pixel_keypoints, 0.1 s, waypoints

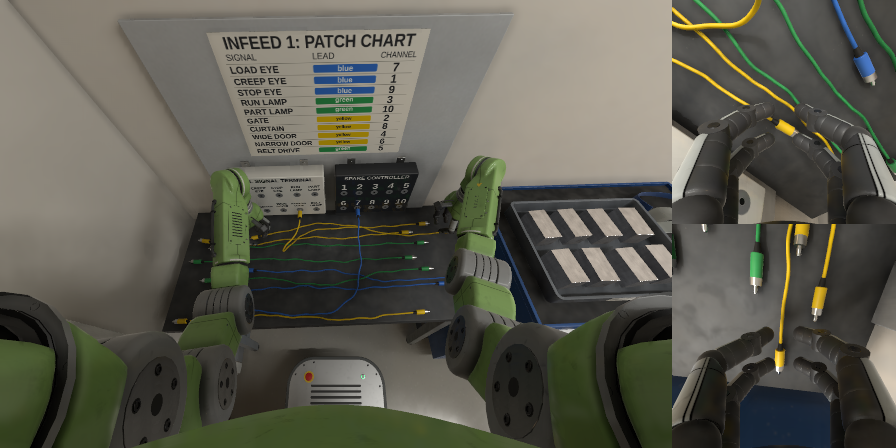R 370 3 874, -7 55 83, -21 -83 52, 19, tips 19 -17 147, 18 17 147, -18 18 146, -18 -18 146. L -267 37 854, 0 54 84, -66 63 -41, 19, tips 18 18 147, 18 -18 147, -18 -17 147, -18 18 147. Base. Head 0 57. Camera 788, 0 -54 -84

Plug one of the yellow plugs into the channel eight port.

R624469498611508498606494499t500500500i500500500m500500500r500500500 L409482505416522499424505509t500500501i500500500m500500500r500500499 B500500500 E499499
